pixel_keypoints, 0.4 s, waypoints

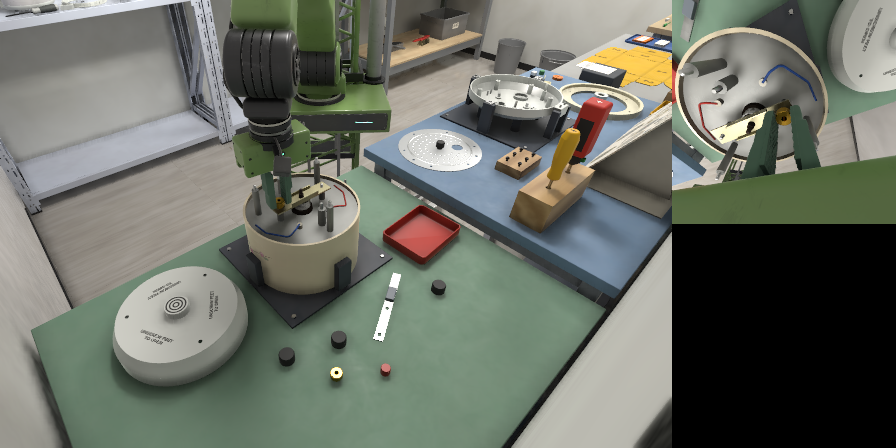R -99 -34 699, 0 76 66, -85 34 -40, 18. Base. Camera 585, 0 -75 -66

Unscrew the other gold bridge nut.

R436379499446463504439477495 B500500499
